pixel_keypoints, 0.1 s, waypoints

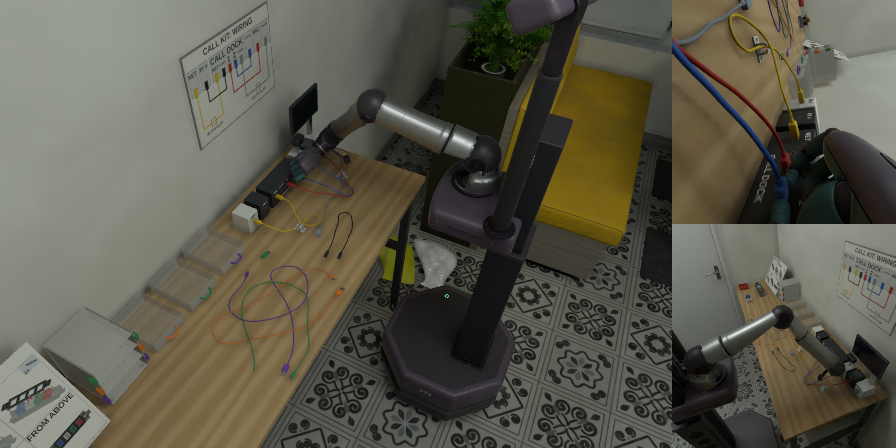R -155 -169 1906, -65 48 59, -31 54 -78, 4, tips 19 33 106, 18 59 108, 7 45 62, -10 43 56, -22 41 51. Base. Camera 2112, 0 -70 -72

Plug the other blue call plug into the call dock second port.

R476404501457428499455431504t500519490i504480486m500500500r499499500l500500500 B500500500
